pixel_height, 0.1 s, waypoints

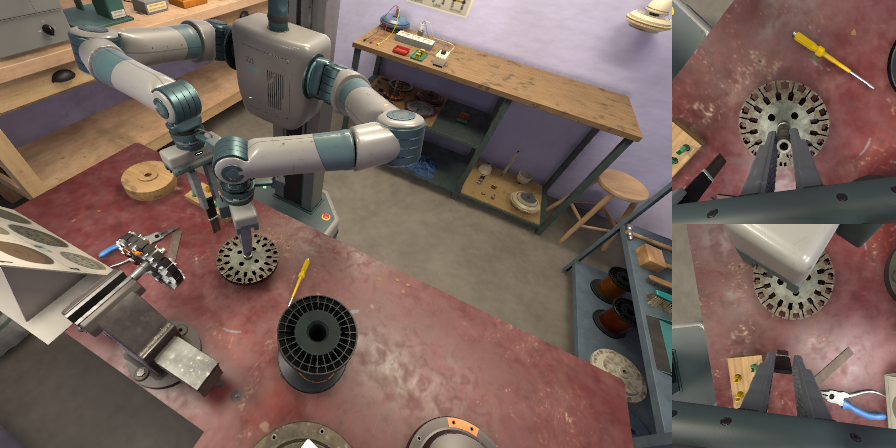R -252 606 570, 9 99 -8, -68 0 -73, 25. L -146 644 472, 0 100 0, 41 0 -91, 18. Base. Camera 747, 10 75 65, 99 -13 0

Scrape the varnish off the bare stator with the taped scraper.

R209200141501500502475 L245242103500500500482 B500500500
